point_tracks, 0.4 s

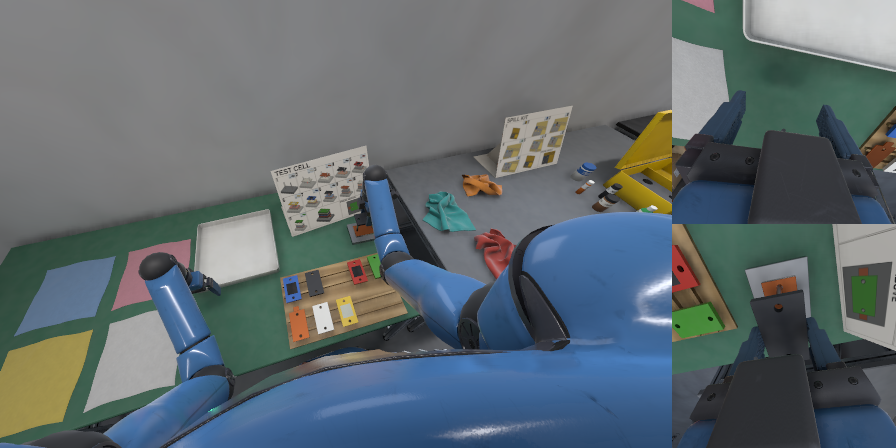R 128 -29 924, 0 58 81, -23 -79 56, 56. L -450 239 751, 0 58 81, 96 -23 17, 94. Base. Head -17 54. Camera 1657, 0 -58 -81
0: (369.7, 196.4, 0.826)
1: (368.9, 223.4, 0.902)
2: (363.2, 209.1, 0.945)
10: (180.6, 281.0, 0.653)
11: (218.5, 289.4, 0.760)
12: (182.5, 299.2, 0.741)
base: (0.000, 0.000, 0.000)
head: (-0.302, 0.951)

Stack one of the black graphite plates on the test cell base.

0: (369.4, 198.4, 0.833)
1: (368.5, 224.8, 0.910)
2: (363.1, 211.1, 0.951)
10: (180.6, 281.1, 0.653)
11: (218.4, 289.5, 0.760)
12: (182.4, 299.2, 0.741)
head: (-0.303, 0.951)
